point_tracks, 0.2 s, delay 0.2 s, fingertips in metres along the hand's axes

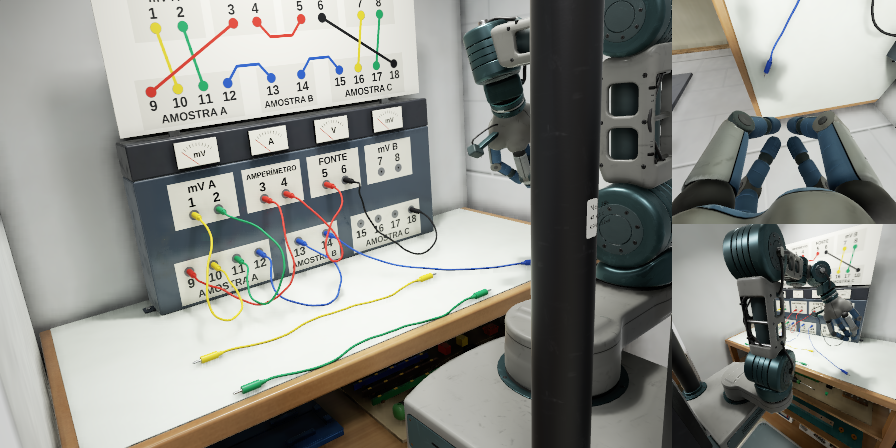R 379 -99 1082, 43 68 59, 19 -71 68, 20, tips 0 -19 157, 19 0 158, 0 19 158, -19 0 157. Base. Camera 441, -10 -95 -28
0: (513.5, 124.4, 1.011)
1: (528.5, 179.1, 1.068)
2: (527.4, 166.1, 1.095)
3 thumb: (0.000, -0.019, 0.157)
4 index: (0.019, 0.000, 0.158)
5 middle: (0.000, 0.019, 0.158)
6 ring: (-0.019, 0.000, 0.157)
base: (0.000, 0.000, 0.000)

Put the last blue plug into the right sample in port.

0: (503.6, 158.9, 1.056)
1: (527.2, 212.5, 1.089)
2: (530.6, 200.3, 1.115)
4 index: (0.020, 0.000, 0.158)
6 ring: (-0.019, 0.000, 0.158)
